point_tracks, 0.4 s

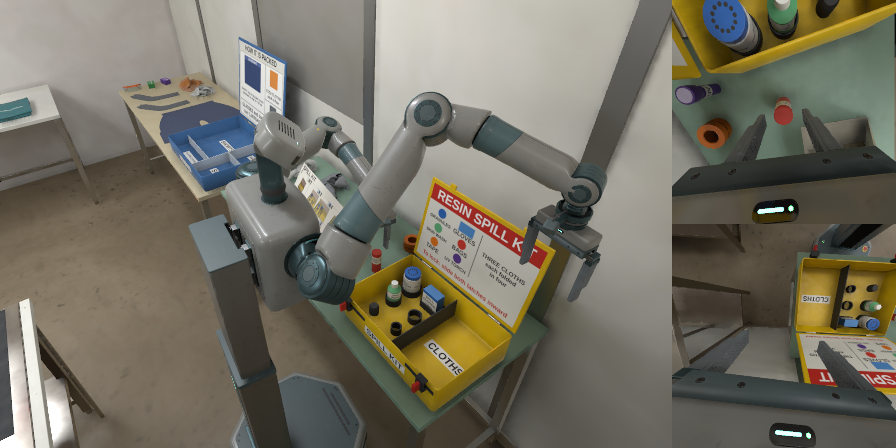R 501 124 1012, 3 78 63, -48 -54 70, 128. L 157 94 1653, 3 78 63, -91 28 -30, 68. Base. Camera 2094, -4 -78 -63
0: (562.2, 237.0, 0.936)
1: (574.2, 296.1, 0.960)
2: (522.6, 257.0, 1.063)
10: (376.7, 223.1, 1.578)
11: (365.7, 250.7, 1.640)
12: (385.7, 243.9, 1.666)
base: (0.000, 0.000, 0.000)

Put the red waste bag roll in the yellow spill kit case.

0: (562.1, 237.0, 0.937)
1: (574.1, 296.1, 0.960)
2: (522.5, 257.0, 1.063)
10: (376.1, 233.1, 1.608)
11: (365.7, 259.9, 1.670)
12: (385.3, 253.0, 1.696)
